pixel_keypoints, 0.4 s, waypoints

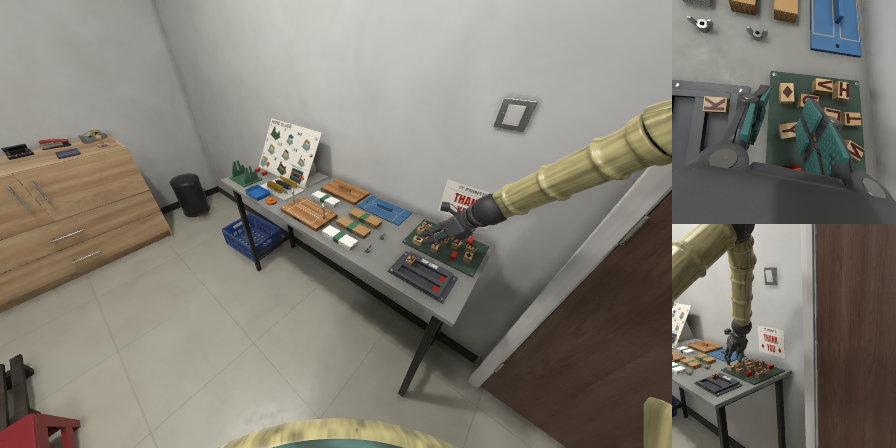R 348 39 864, -35 34 87, 80 -37 47, 45. Base. Camera 641, 0 -79 -61

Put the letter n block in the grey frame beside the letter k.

R646496556612501569626496554
